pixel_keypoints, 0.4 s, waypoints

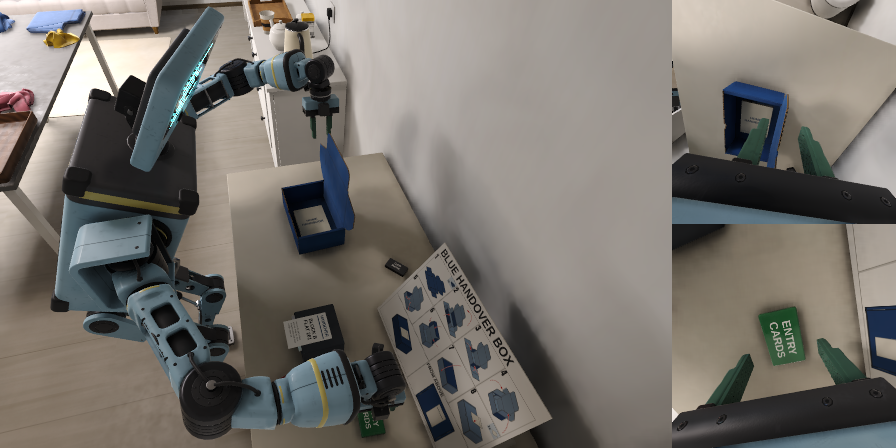R 84 427 873, -3 67 75, 99 -11 13, 84. L -49 -305 1268, 0 78 62, 95 -19 25, 40. Base. Camera 997, 3 -66 -75

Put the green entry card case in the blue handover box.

R537758545511787541553777540 L484311500 B500500500
